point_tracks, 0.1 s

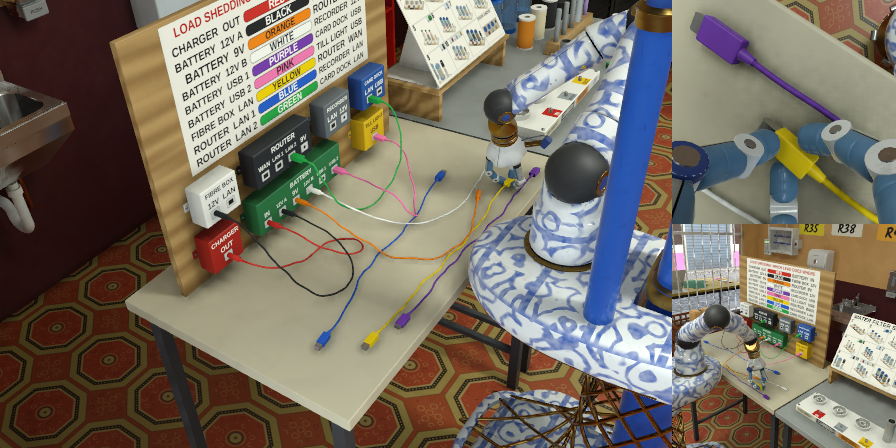R 421 -111 1694, 27 56 78, -52 77 -38, 14, tips 0 -12 145, 16 9 147, -14 8 147. Base. Camera 975, -8 -80 -60
0: (504.7, 145.3, 1.600)
1: (511.4, 172.1, 1.701)
2: (505.4, 182.6, 1.688)
3: (0.000, -0.012, 0.145)
4: (0.016, 0.009, 0.147)
5: (-0.014, 0.008, 0.147)
base: (0.000, 0.000, 0.000)

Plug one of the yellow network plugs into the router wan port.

0: (502.7, 149.3, 1.598)
1: (511.1, 173.2, 1.700)
2: (505.6, 183.6, 1.690)
3: (0.000, -0.011, 0.146)
4: (0.012, 0.007, 0.145)
5: (-0.009, 0.005, 0.145)
